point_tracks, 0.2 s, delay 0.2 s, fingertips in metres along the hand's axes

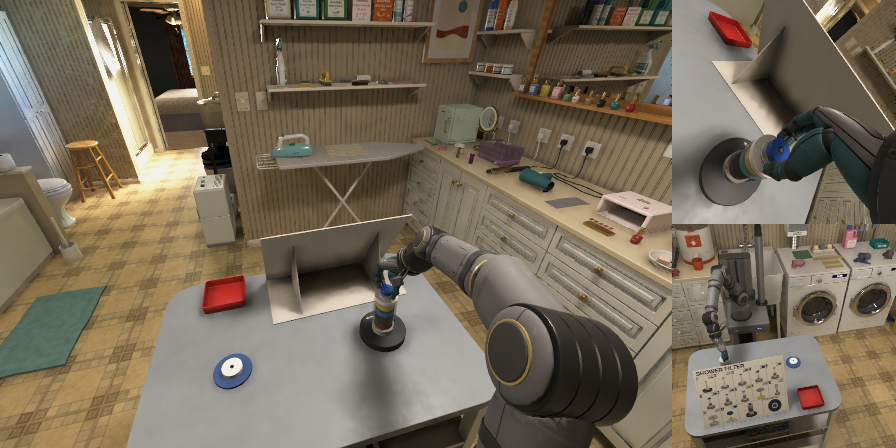R 125 161 739, 0 87 50, -49 -43 76, 35, tips 13 15 105, 18 62 105, 3 63 105. Base. Camera 1537, 0 -86 -51
0: (390.0, 248.2, 0.679)
1: (392.9, 295.2, 0.718)
2: (379.1, 282.0, 0.759)
3 thumb: (0.013, 0.015, 0.105)
4 index: (0.018, 0.062, 0.105)
5 middle: (0.003, 0.063, 0.105)
base: (0.000, 0.000, 0.000)

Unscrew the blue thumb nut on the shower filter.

0: (390.6, 248.2, 0.678)
1: (383.4, 295.5, 0.716)
2: (388.5, 281.1, 0.760)
3 thumb: (0.012, 0.016, 0.105)
